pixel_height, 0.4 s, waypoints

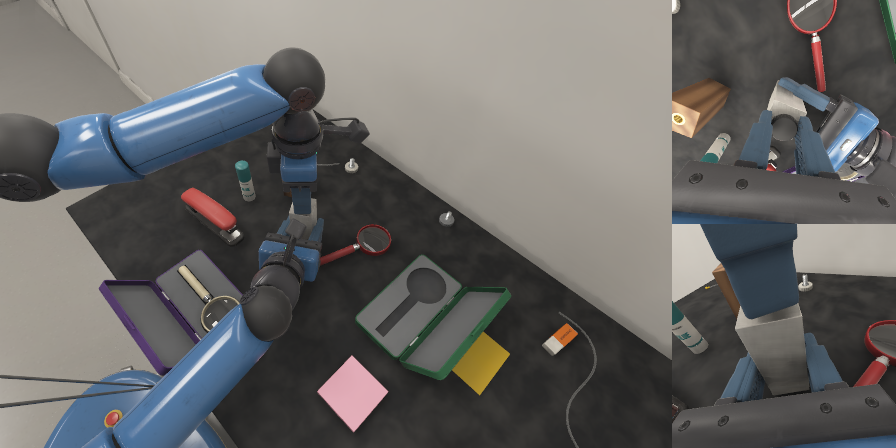R -42 583 409, 19 34 92, 98 0 -21, 44. L -43 499 405, 0 100 0, 5 0 -100, 28. Base. Camera 619, 2 82 58, 100 -3 0

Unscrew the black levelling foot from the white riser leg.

R304225035500500500490 L302197120500489500515 B500500500
